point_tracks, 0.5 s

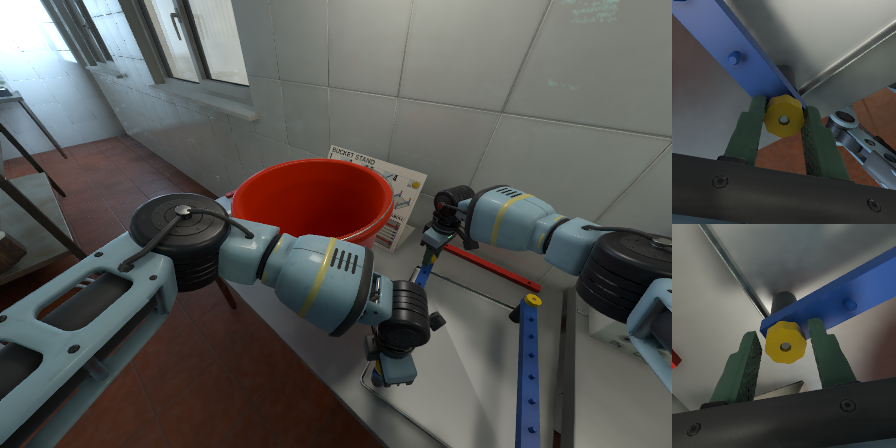R 291 104 685, 0 77 64, -78 40 -49, 41. L 97 289 459, -1 77 64, 10 64 -76, 31. Base. Head 0 40. Camera 617, 0 -77 -64
0: (442.3, 227.2, 0.608)
1: (435.6, 252.3, 0.699)
2: (424.4, 261.8, 0.670)
10: (392.0, 338.4, 0.383)
11: (385.5, 378.6, 0.440)
12: (379.1, 350.8, 0.479)
base: (0.000, 0.000, 0.000)
head: (0.001, 0.697)

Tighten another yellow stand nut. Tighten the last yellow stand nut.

0: (442.1, 227.1, 0.608)
1: (426.1, 249.7, 0.708)
2: (434.4, 264.6, 0.661)
10: (391.5, 338.4, 0.383)
11: (386.0, 383.1, 0.434)
12: (377.8, 347.1, 0.484)
